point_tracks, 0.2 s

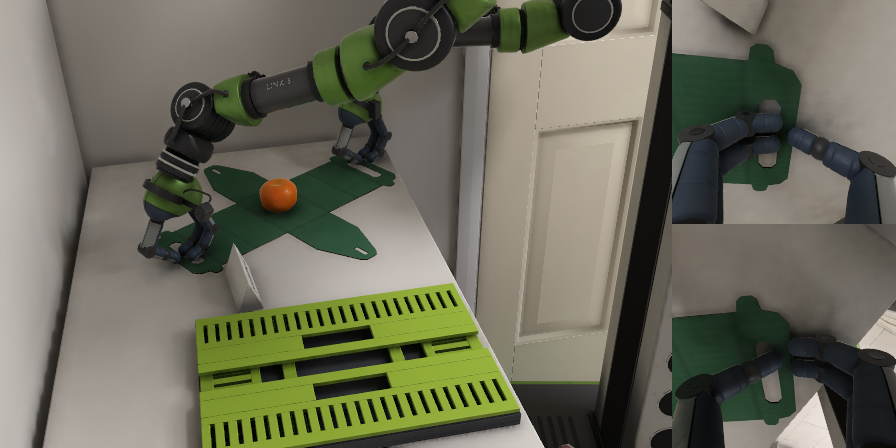R 47 -114 1511, 4 86 52, 74 -37 57, 6, tips 0 -10 129, 12 13 130, -12 12 131. L -237 55 1253, 3 85 52, -74 37 -57, 5, tips 0 12 128, 12 -10 130, -12 -10 130. Base. Camera 686, -4 -85 -52
0: (359.1, 101.5, 1.449)
1: (355.5, 163.9, 1.503)
2: (365.3, 159.3, 1.518)
3: (0.000, -0.010, 0.129)
4: (0.012, 0.013, 0.130)
5: (-0.012, 0.012, 0.131)
10: (171.2, 191.0, 1.191)
11: (174.5, 262.2, 1.246)
12: (188.4, 255.7, 1.260)
13: (0.000, 0.012, 0.128)
14: (0.012, -0.010, 0.130)
15: (-0.012, -0.010, 0.130)
base: (0.000, 0.000, 0.000)

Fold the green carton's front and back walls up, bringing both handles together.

0: (360.1, 103.3, 1.451)
1: (358.0, 165.0, 1.508)
2: (365.7, 161.4, 1.519)
3: (0.000, -0.003, 0.123)
4: (0.012, 0.007, 0.127)
5: (-0.012, 0.003, 0.127)
10: (172.4, 193.1, 1.192)
11: (177.6, 263.4, 1.249)
12: (188.5, 258.3, 1.260)
13: (0.000, 0.003, 0.123)
14: (0.012, -0.003, 0.126)
15: (-0.012, -0.003, 0.126)
